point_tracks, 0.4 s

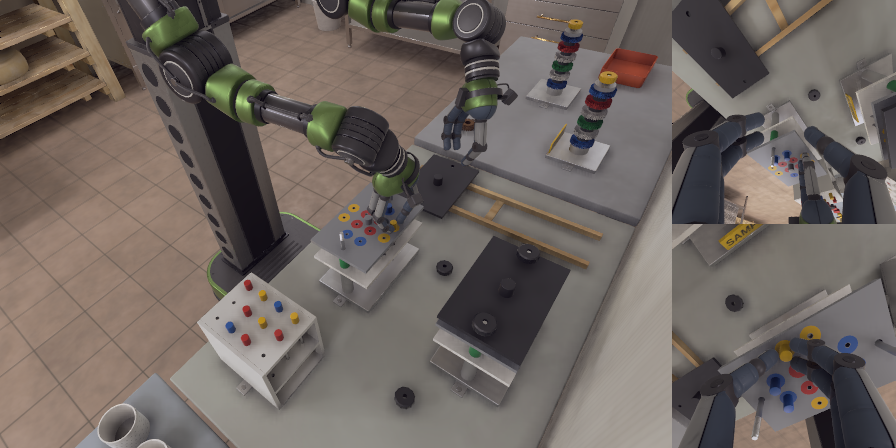R 117 -7 847, 7 70 71, -90 36 -27, 12, tips 0 -15 145, 12 15 147, -12 14 147. L 252 -149 856, -11 74 66, 25 66 -71, 43, tips 0 31 145, 12 -29 147, -12 -29 146. Base. Camera 800, -9 -68 -73
0: (395.2, 172.4, 0.762)
1: (399.9, 216.5, 0.851)
2: (386.4, 222.1, 0.842)
3: (0.000, -0.015, 0.145)
4: (0.012, 0.015, 0.147)
5: (-0.012, 0.014, 0.147)
10: (478.1, 94.4, 0.776)
11: (465.7, 158.7, 0.833)
12: (451.6, 141.9, 0.878)
13: (0.000, 0.031, 0.145)
14: (0.012, -0.029, 0.147)
15: (-0.012, -0.029, 0.146)
base: (0.000, 0.000, 0.000)

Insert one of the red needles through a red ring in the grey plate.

0: (393.4, 156.8, 0.733)
1: (398.8, 204.0, 0.822)
2: (384.2, 209.8, 0.814)
3: (0.000, -0.015, 0.146)
5: (-0.012, 0.015, 0.147)
10: (478.0, 94.4, 0.776)
11: (465.6, 158.7, 0.833)
12: (451.5, 141.9, 0.878)
14: (0.012, -0.030, 0.147)
